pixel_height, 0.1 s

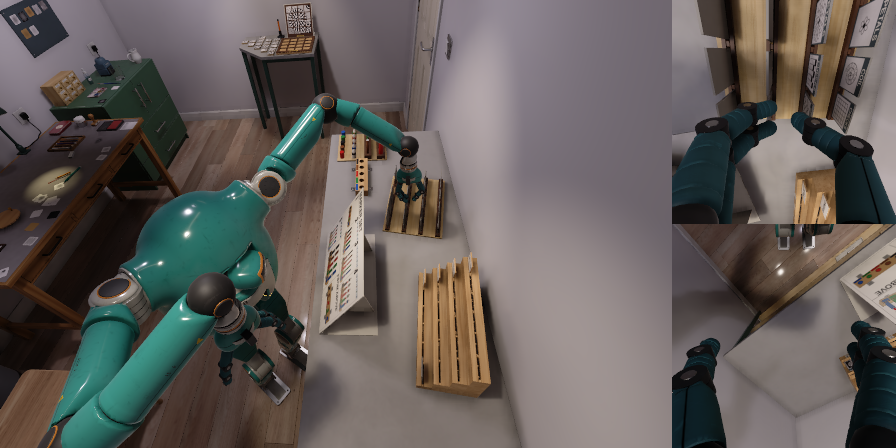R -232 674 247, 0 100 0, 61 0 79, 126, tips 0 -75 146, 12 74 147, -12 74 147. L 210 902 892, 11 99 -4, 96 -12 -23, 13, tips 0 16 145, 12 -15 146, -12 -15 146. Base. Camera 1041, -6 76 65, 100 8 0

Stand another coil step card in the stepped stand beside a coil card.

R253348367 L408188134500500500499t500500500i500500500m500500500 B500500500
